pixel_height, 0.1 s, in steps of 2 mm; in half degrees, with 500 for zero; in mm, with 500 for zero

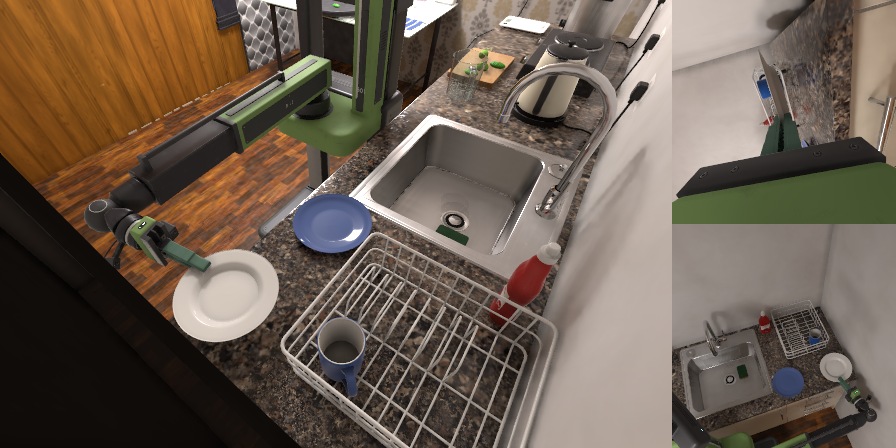R -276 572 381, 90 16 -41, -12 99 12, 4. Camera 1558, 0 76 65, 100 1 0

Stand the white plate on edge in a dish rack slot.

R198258506499500500496
